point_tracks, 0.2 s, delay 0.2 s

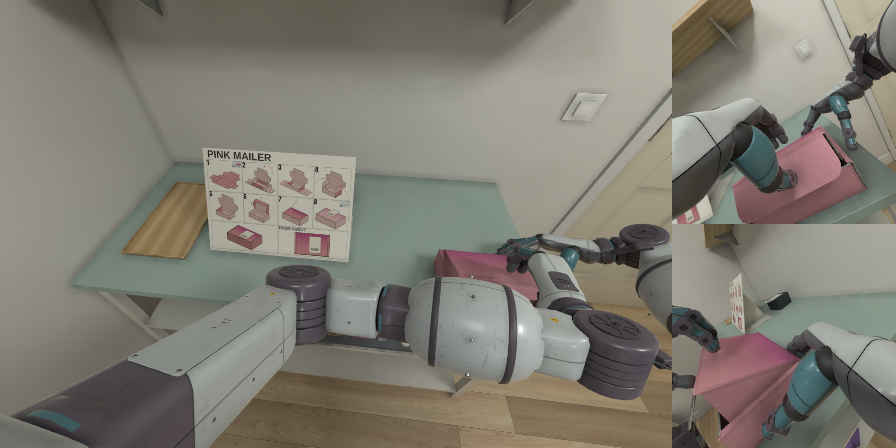R 495 130 740, -70 71 13, -52 -62 58, 119, tips 22 -13 152, 30 130 153, 5 130 155. L 405 131 614, 6 31 95, -12 94 -31, 51, tips 22 -22 153, 30 -93 155, 6 -93 154. Base. Head 6 47. Camera 1483, 0 -68 -73
0: (559.7, 240.6, 0.725)
1: (548.7, 292.7, 0.700)
2: (500.4, 254.3, 0.781)
3: (0.022, -0.013, 0.152)
4: (0.030, 0.130, 0.153)
5: (0.005, 0.130, 0.155)
10: (558.7, 275.7, 0.501)
11: (521.6, 299.8, 0.604)
12: (519.2, 267.2, 0.625)
13: (0.022, -0.022, 0.153)
14: (0.030, -0.093, 0.155)
15: (0.006, -0.093, 0.154)
base: (0.000, 0.000, 0.000)
head: (0.101, 0.818)

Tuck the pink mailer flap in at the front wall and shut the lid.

0: (559.5, 240.8, 0.725)
1: (548.6, 292.9, 0.700)
2: (500.2, 254.5, 0.781)
3: (0.022, -0.014, 0.153)
4: (0.030, 0.129, 0.154)
10: (551.0, 271.4, 0.520)
11: (516.4, 295.0, 0.624)
12: (514.3, 264.3, 0.645)
13: (0.022, -0.024, 0.153)
15: (0.006, -0.092, 0.154)
